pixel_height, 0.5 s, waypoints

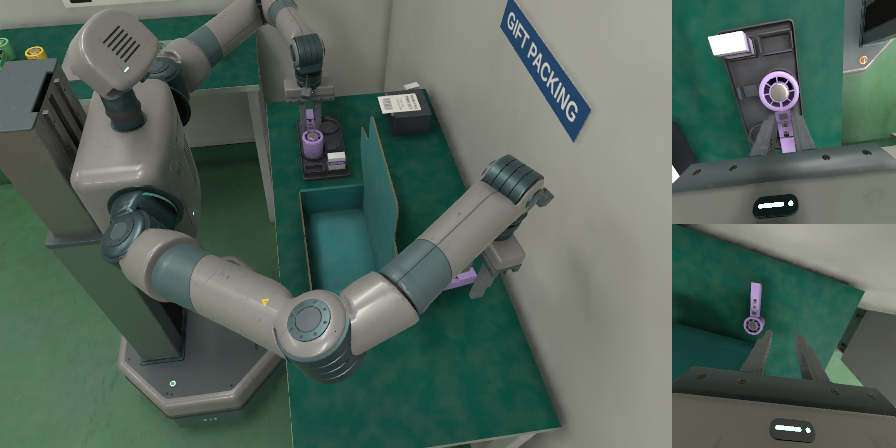R 250 767 452, 0 100 -1, 28 -1 -96, 44. L -70 930 1040, 0 100 0, -99 0 -13, 24. Base. Camera 977, 0 80 60, 100 0 0

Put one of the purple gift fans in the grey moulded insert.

R469279210500500500500 L310132041500500500512 B500500500
